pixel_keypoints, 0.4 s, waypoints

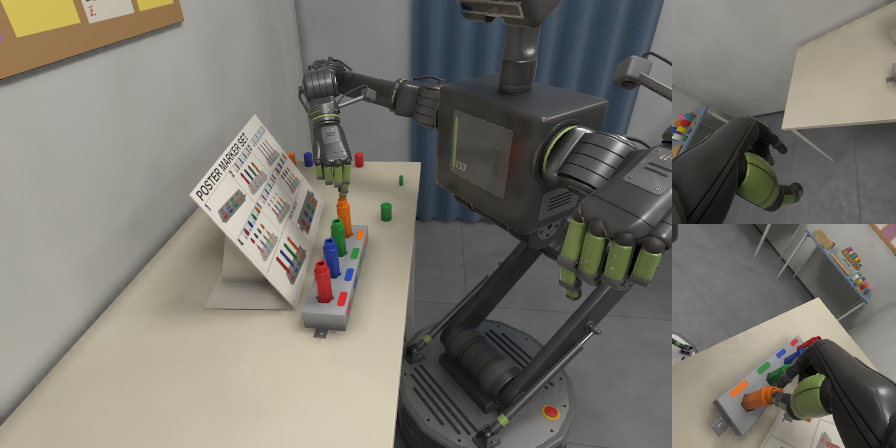R 14 -75 943, 8 84 54, 17 52 -84, 0, tips 15 38 125, 16 58 126, 7 44 65, -10 42 58, -22 41 52. L 259 55 433, 9 84 54, 93 -27 27, 27, tips 15 -17 125, 15 -75 125, 6 -44 74, -10 -41 66, -21 -39 59. Base. Camera 599, -8 -84 -53

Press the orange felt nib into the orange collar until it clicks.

R500373506504449505506455505t500504499i501495499m500500501r500500500l500499501 L792417501778569502738592498t500500500i500499500m500500500r500500500l499499499 B500500500
